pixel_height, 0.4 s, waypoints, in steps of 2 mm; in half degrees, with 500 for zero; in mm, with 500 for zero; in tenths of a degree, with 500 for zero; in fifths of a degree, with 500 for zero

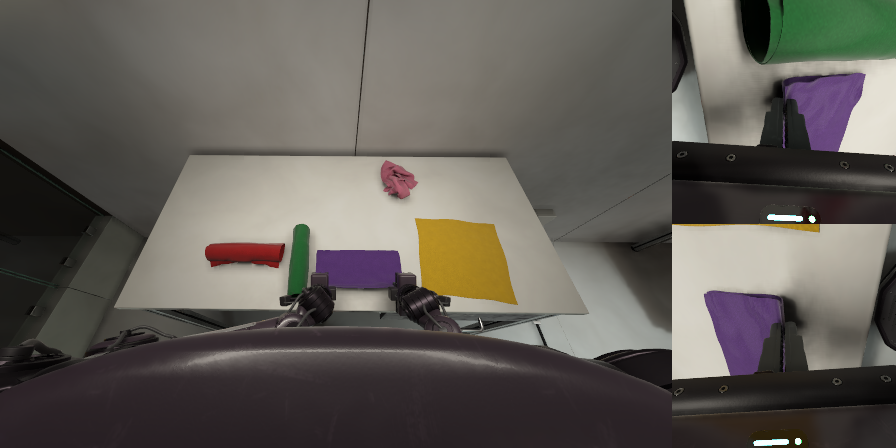R 194 735 221, 0 88 48, 0 48 -88, 2. L -45 736 222, 0 88 47, 0 -47 88, 2. Base. Head 0 58. Camera 1642, 0 85 53, 100 0 0

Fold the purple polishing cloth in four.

R396286454500500500532 L321286454500500500532 B500500500 E500495
